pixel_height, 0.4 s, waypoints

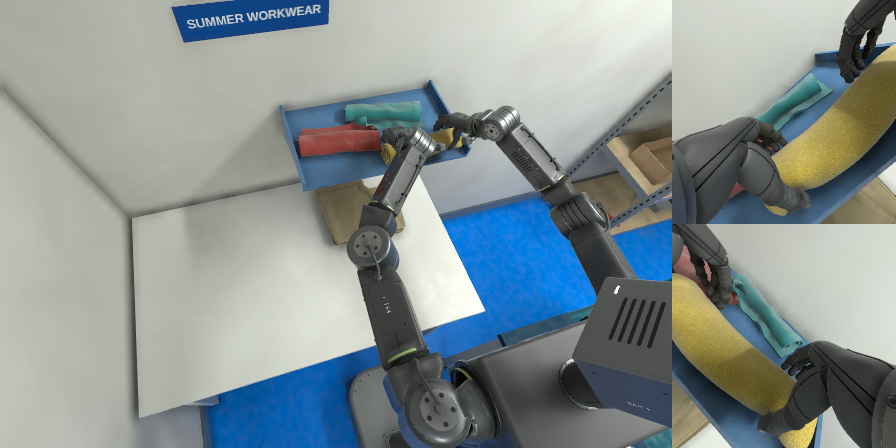R 371 795 725, -14 99 7, -46 -13 88, 63, tips 13 2 105, 18 77 105, 3 77 105, -10 77 102, -22 76 91. L 220 795 671, 2 99 13, 24 12 -96, 62, tips 13 -2 105, 18 -77 105, 3 -77 105, -11 -77 102, -23 -76 91. Base. Camera 1214, 5 88 47, 100 -6 0

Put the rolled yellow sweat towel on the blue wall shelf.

R438132416502500501499t500501500i500500500m500500500r500500500l499501500 L392143416504506500499t500500500m500500500r500500500l499498499 B500500500
